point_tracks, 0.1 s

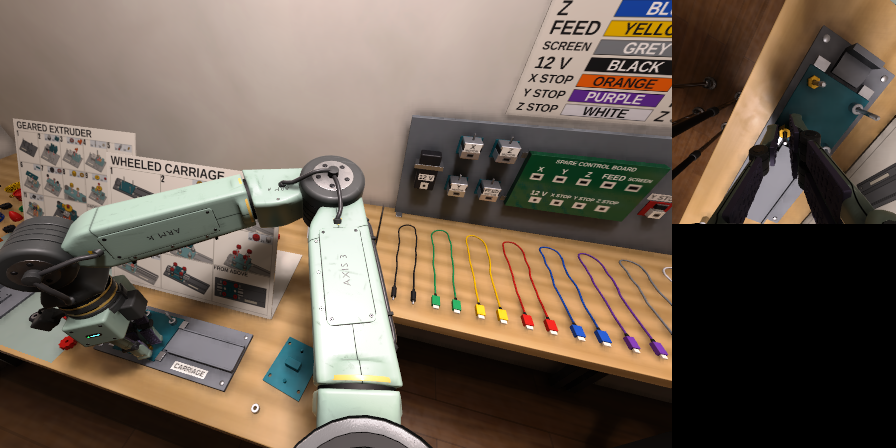R -350 221 476, 0 76 66, -26 -63 73, 12. Base. Camera 521, 0 -76 -65
0: (104.7, 308.5, 0.397)
1: (140.2, 352.9, 0.464)
2: (145.1, 335.9, 0.487)
base: (0.000, 0.000, 0.000)

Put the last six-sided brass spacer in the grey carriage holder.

0: (106.3, 311.0, 0.400)
1: (141.7, 353.4, 0.468)
2: (145.8, 339.0, 0.488)
